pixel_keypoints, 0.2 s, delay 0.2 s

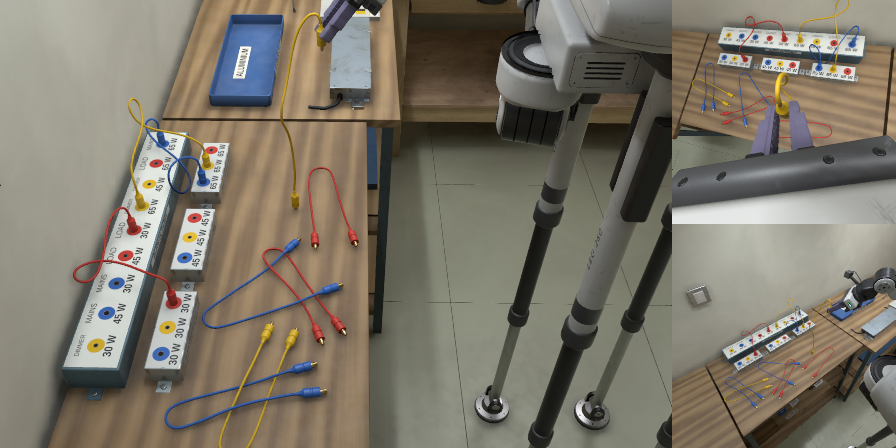R -17 -324 1201, -61 71 34, -36 -63 69, 13. Base. Camera 1804, -1 -73 -69

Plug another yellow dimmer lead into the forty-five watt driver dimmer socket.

R513193522474284524469276516
